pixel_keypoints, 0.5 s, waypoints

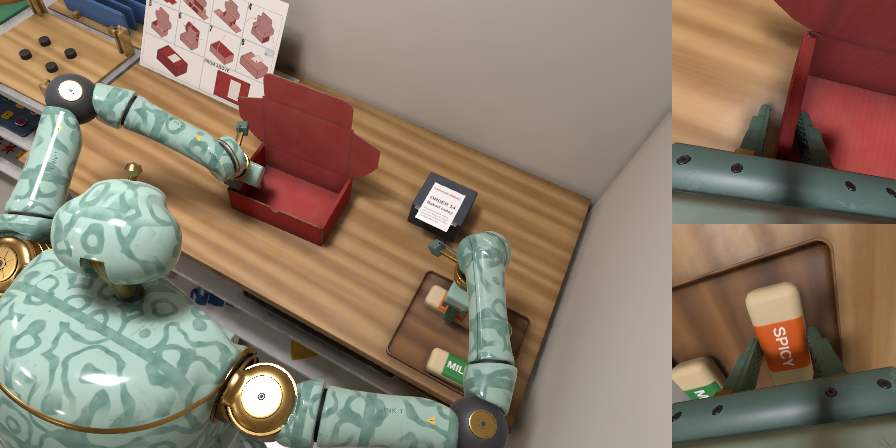R 247 170 1068, -5 56 83, 52 -69 50, 51. L -206 -117 1239, 9 7 99, 91 40 -11, 31. Base. Camera 1821, 5 -55 -83

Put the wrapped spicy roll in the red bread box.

R626516427601581437620549433 L395389458423411462400397463 B500500500
